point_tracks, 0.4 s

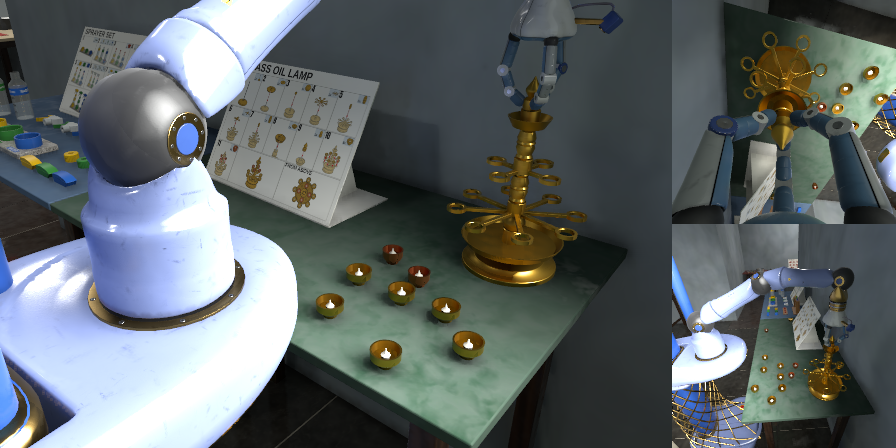R 302 -193 858, 1 90 44, -85 24 -47, 19, tips 0 -18 145, 14 8 145, -16 8 146. Base. Camera 500, 0 -90 -44
0: (543.6, 14.6, 0.805)
1: (540.2, 95.8, 0.867)
2: (522.9, 99.2, 0.849)
3: (0.000, -0.018, 0.145)
4: (0.014, 0.008, 0.145)
5: (-0.016, 0.008, 0.146)
base: (0.000, 0.000, 0.000)

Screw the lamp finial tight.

0: (542.8, 13.1, 0.806)
1: (537.7, 94.7, 0.865)
2: (524.1, 97.4, 0.851)
3: (0.000, -0.019, 0.145)
4: (0.014, 0.009, 0.145)
5: (-0.016, 0.008, 0.147)
